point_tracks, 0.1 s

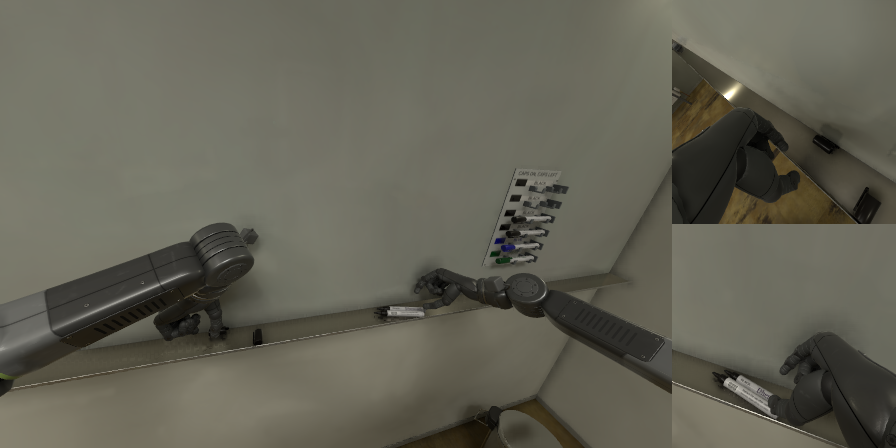R 234 198 602, -65 65 40, -23 -66 71, 17, tips 15 24 124, 15 70 126, 6 43 74, -10 40 66, -21 39 60. L -260 208 440, 3 90 44, 99 4 -16, 17, tips 15 -25 124, 16 -69 125, 7 -44 74, -10 -40 66, -21 -39 59. Base. Head -17 6. Camera 1232, 8 -93 -35
0: (460.8, 271.3, 0.554)
1: (425.6, 302.9, 0.589)
2: (418.6, 290.5, 0.615)
3: (0.015, 0.024, 0.124)
4: (0.015, 0.070, 0.126)
5: (0.006, 0.043, 0.074)
6: (-0.010, 0.040, 0.066)
7: (-0.021, 0.039, 0.060)
10: (182.8, 281.0, 0.387)
11: (211.2, 330.2, 0.437)
12: (194.5, 328.1, 0.443)
13: (0.015, -0.025, 0.124)
14: (0.016, -0.069, 0.125)
15: (0.007, -0.044, 0.074)
16: (-0.010, -0.040, 0.066)
17: (-0.021, -0.039, 0.059)
base: (0.000, 0.000, 0.000)
head: (-0.300, 0.101)

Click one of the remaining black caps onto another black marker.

0: (460.6, 271.5, 0.554)
1: (425.4, 303.1, 0.589)
2: (418.4, 290.7, 0.615)
5: (0.006, 0.044, 0.074)
6: (-0.010, 0.040, 0.065)
10: (201.4, 282.5, 0.391)
11: (226.4, 327.5, 0.449)
12: (208.6, 326.3, 0.450)
13: (0.015, -0.024, 0.124)
14: (0.015, -0.069, 0.125)
15: (0.006, -0.044, 0.074)
16: (-0.010, -0.041, 0.066)
